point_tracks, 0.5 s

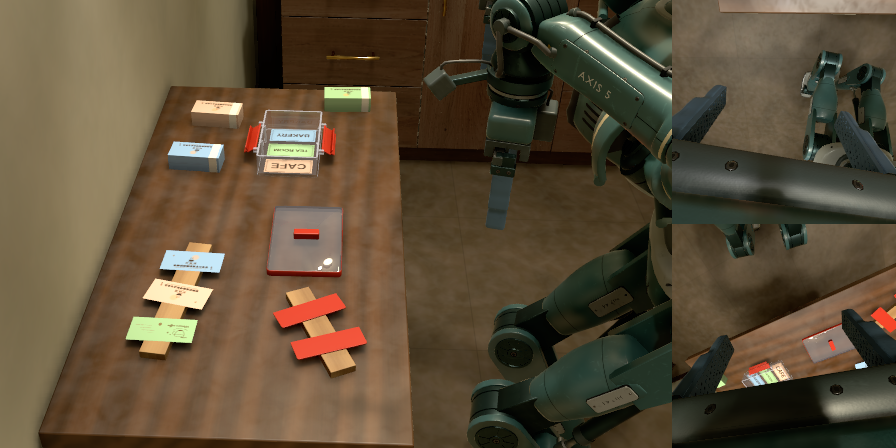R 220 -249 1225, -2 80 60, -25 58 -78, 110. L 190 -41 1006, -2 80 60, 25 -58 78, 110. Base. Camera 849, 1 -80 -60
0: (503.9, -39.2, 1.153)
1: (497.6, 26.4, 1.276)
2: (487.5, 65.2, 1.174)
10: (515.4, 94.2, 0.934)
11: (506.2, 157.8, 1.056)
12: (494.8, 219.7, 0.955)
base: (0.000, 0.000, 0.000)

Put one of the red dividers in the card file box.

0: (503.4, -38.8, 1.153)
1: (497.2, 26.7, 1.275)
2: (487.0, 65.7, 1.174)
10: (514.6, 95.0, 0.934)
11: (505.7, 158.4, 1.056)
12: (494.2, 220.4, 0.955)
base: (0.078, 0.083, 0.089)
